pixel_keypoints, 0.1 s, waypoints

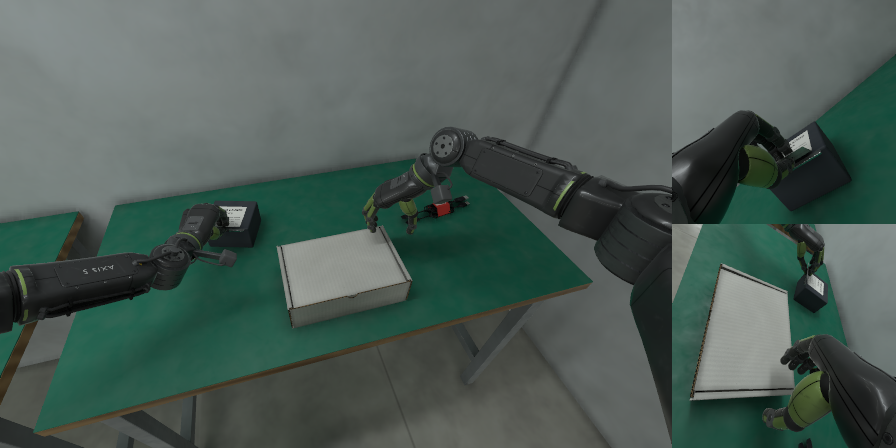R 123 8 691, 11 72 69, -97 -8 24, 65, tips 15 7 124, 21 87 125, 4 87 126, -13 87 122, -28 89 109. L -279 6 763, 3 16 99, -3 99 -16, 0, tips 16 -42 123, 21 -54 124, 4 -55 124, -13 -53 122, -28 -53 109. Base. Head -3 44. Camera 634, 0 -71 -70

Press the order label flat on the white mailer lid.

R555439500574506499533502501t500500500i500500500m500500500r500500500l500500500 L363479491386500492386488492t501494498i499504500m500501499r501502499l500499500 B500500500 E501500
